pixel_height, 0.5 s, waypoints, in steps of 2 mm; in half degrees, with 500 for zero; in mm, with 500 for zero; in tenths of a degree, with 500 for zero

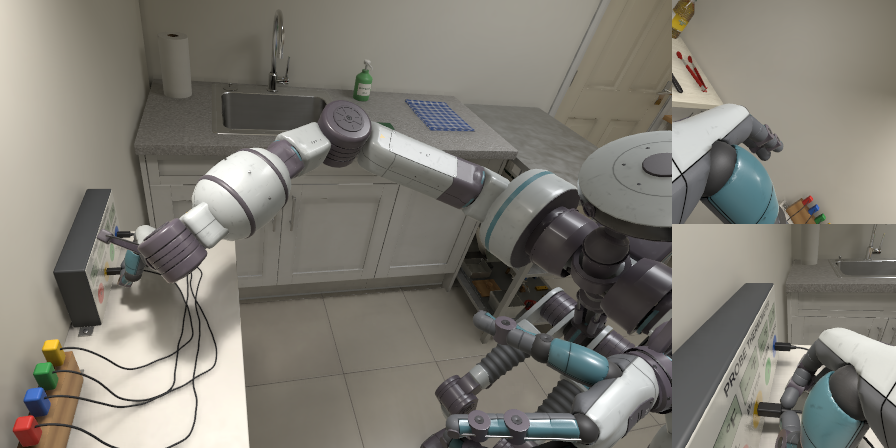R -351 658 626, -54 84 -4, -8 -1 100, 0, tips 20 46 133, 27 70 137, 9 54 81. L 200 358 250, -88 21 42, 42 -5 91, 119, tips 21 14 152, 30 -130 154, 6 -130 154. Base. Camera 1612, 9 60 80, 99 -14 0

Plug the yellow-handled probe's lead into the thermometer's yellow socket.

R123273475500499500500t508526484i506474481m500501498 L473372626500500500500 B500500500
